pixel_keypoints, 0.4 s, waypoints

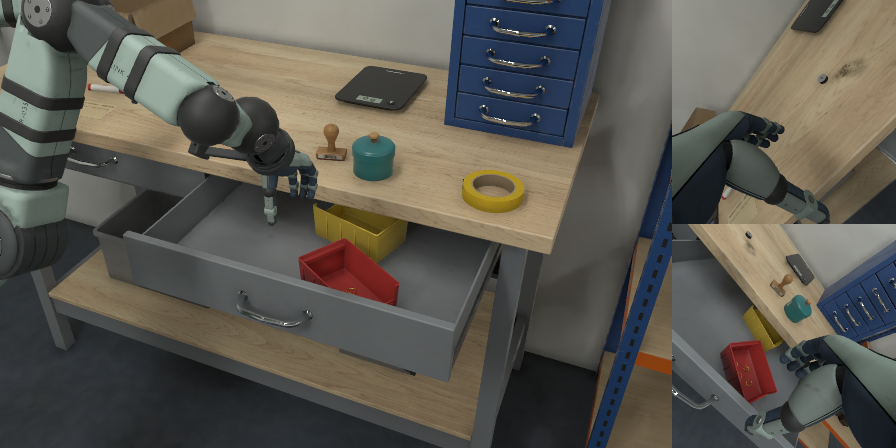R -75 -30 1012, 1 82 57, 41 -52 75, 66, tips 13 0 105, 18 78 106, 3 79 105, -10 79 102. L -366 -267 1352, 1 82 57, -41 53 -75, 81, tips 13 10 103, 18 -89 104, 3 -89 105, -11 -90 102. Camera 852, -1 -82 -57

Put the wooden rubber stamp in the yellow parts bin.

R466439570458556570480517559t500506500i500494500m500494500r500494500 L305209501
